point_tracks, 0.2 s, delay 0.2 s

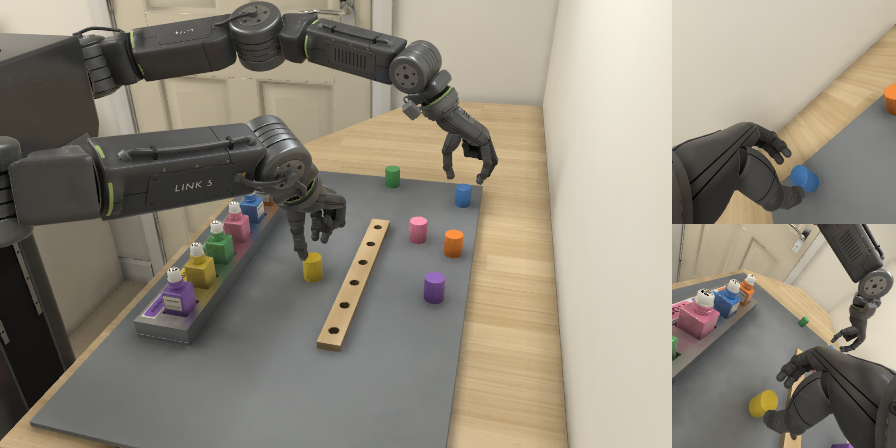R -34 27 811, 3 86 50, 44 -47 77, 36, tips 13 15 104, 20 64 106, 5 64 105, -8 34 55, -18 33 50. L 223 -85 987, 2 86 50, -96 -12 25, 36, tips 13 -15 104, 20 -64 106, 5 -63 105, -8 -33 55, -18 -33 50. Base. Camera 499, -3 -86 -51
0: (306.0, 164.4, 0.751)
1: (301.4, 252.3, 0.790)
2: (320.0, 232.7, 0.833)
3: (0.013, 0.015, 0.104)
4: (0.020, 0.064, 0.106)
5: (0.005, 0.064, 0.105)
6: (-0.008, 0.034, 0.055)
7: (-0.018, 0.033, 0.050)
10: (471.6, 106.0, 0.926)
11: (448.3, 172.0, 0.994)
12: (481.5, 175.2, 0.980)
13: (0.013, -0.015, 0.104)
14: (0.020, -0.064, 0.106)
15: (0.005, -0.063, 0.105)
16: (-0.008, -0.033, 0.055)
17: (-0.018, -0.033, 0.050)
base: (0.000, 0.000, 0.000)

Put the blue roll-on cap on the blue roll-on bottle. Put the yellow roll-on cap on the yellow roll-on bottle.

0: (306.0, 167.1, 0.753)
1: (301.3, 254.6, 0.792)
2: (319.9, 234.9, 0.835)
3: (0.012, 0.014, 0.105)
6: (-0.008, 0.033, 0.055)
7: (-0.017, 0.033, 0.050)
10: (471.3, 109.0, 0.929)
11: (448.1, 174.6, 0.996)
12: (481.6, 177.7, 0.982)
14: (0.020, -0.065, 0.105)
15: (0.005, -0.064, 0.105)
17: (-0.018, -0.033, 0.049)
